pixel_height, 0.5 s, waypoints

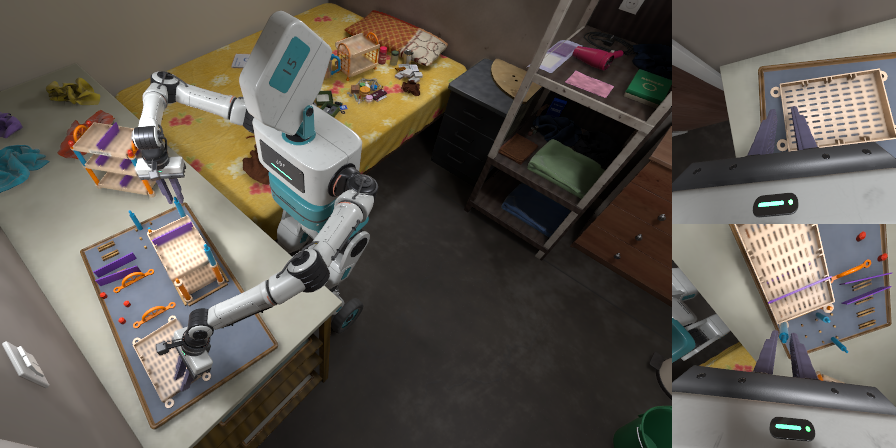R -500 980 829, 0 100 0, -99 0 -11, 23. L -401 1152 300, -36 88 -29, -63 0 77, 27. Base. Camera 1218, 2 80 60, 100 -3 0

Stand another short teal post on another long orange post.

R164188293500498500500 L182380066 B500500500
